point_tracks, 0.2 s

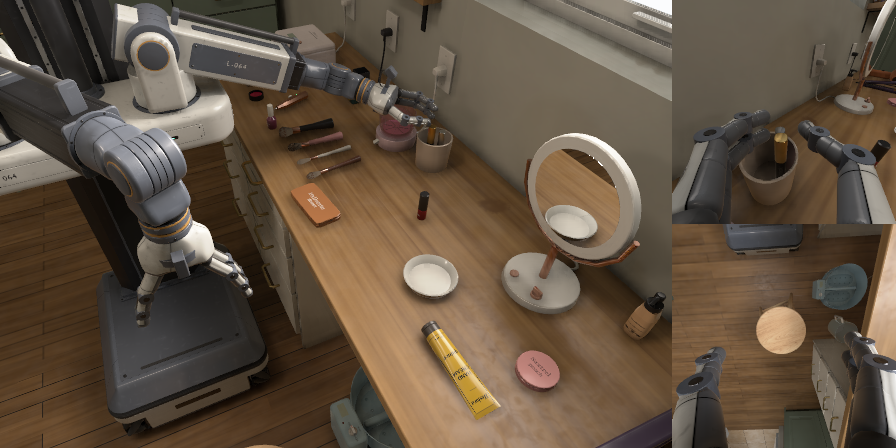R -206 111 687, 1 72 69, 91 -29 29, 126, tips 0 -75 146, 12 74 147, -12 74 147. L 220 -260 1134, 90 41 -14, -40 66 -64, 30, tips 0 24 146, 12 -23 147, -12 -23 146. Camera 1510, -2 -72 -69
0: (173.4, 242.3, 0.604)
1: (142.6, 316.8, 0.666)
2: (242.5, 282.9, 0.708)
3: (0.000, -0.075, 0.146)
4: (0.012, 0.074, 0.147)
5: (-0.012, 0.074, 0.147)
10: (380.7, 96.8, 1.151)
11: (423.4, 120.5, 1.118)
12: (429.1, 109.9, 1.150)
13: (0.000, 0.024, 0.146)
14: (0.012, -0.023, 0.147)
15: (-0.012, -0.023, 0.146)

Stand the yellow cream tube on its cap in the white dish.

0: (173.4, 242.2, 0.604)
1: (142.6, 316.7, 0.666)
2: (242.5, 282.7, 0.708)
10: (381.7, 94.2, 1.141)
11: (423.9, 119.7, 1.105)
12: (430.8, 107.2, 1.143)
13: (0.000, 0.031, 0.146)
14: (0.012, -0.030, 0.147)
15: (-0.012, -0.030, 0.146)
